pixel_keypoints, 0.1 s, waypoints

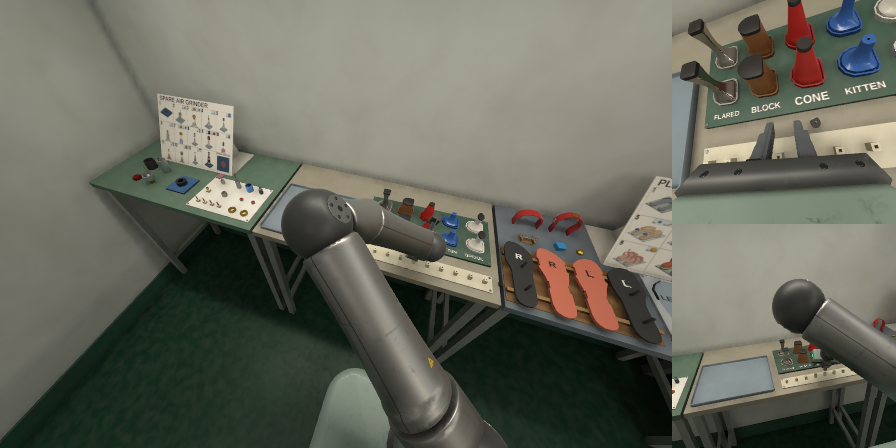R 250 71 815, 10 7 99, 91 40 -12, 27. Base. Camera 706, 0 -66 -75

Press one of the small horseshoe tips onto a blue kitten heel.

R589542488571531489585538491 B500499500
